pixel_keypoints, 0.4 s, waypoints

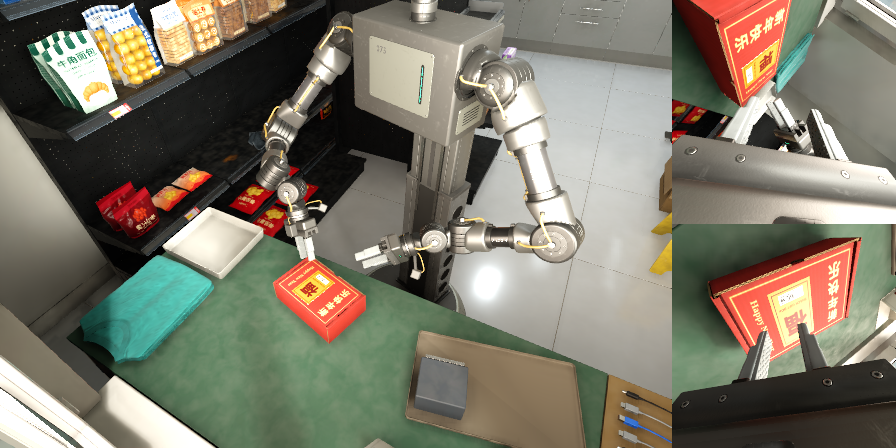R -90 98 1248, 19 95 25, 62 8 -78, 34. L 79 105 1163, -91 33 25, -37 -39 -84, 60. Base. Camera 1073, -6 -72 -69

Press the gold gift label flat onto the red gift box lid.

R477521504483573494486575514 L565534499522547499530560499 B500500500
